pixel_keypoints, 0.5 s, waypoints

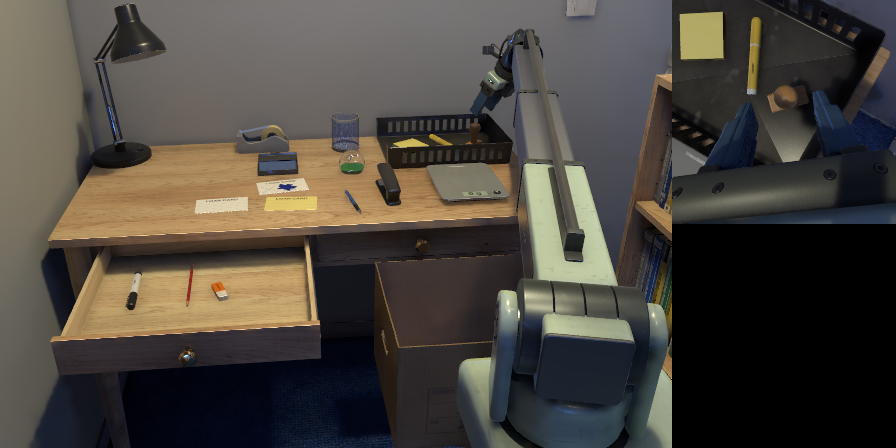R 412 -327 1899, -32 61 73, 74 -32 59, 56. Camera 1479, -1 -89 -46

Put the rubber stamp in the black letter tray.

R677258480642316474667303487
